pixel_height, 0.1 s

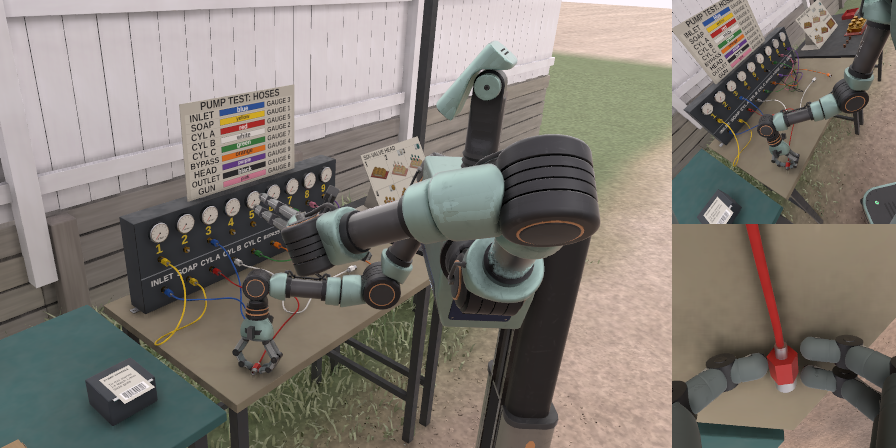R -179 980 1201, 0 97 -25, 96 -7 -29, 22, tips 0 -20 130, 12 19 130, -12 19 131. L -26 429 913, -2 34 94, 91 40 -13, 126, tips 0 102 126, 12 -103 129, -12 -103 129. Base. Camera 981, 1 42 91, 100 -3 0

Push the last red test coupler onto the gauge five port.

R256370001500500500493t500503500i500495500m500495500 L313228553t500500500i500500500m500500500 B500500500
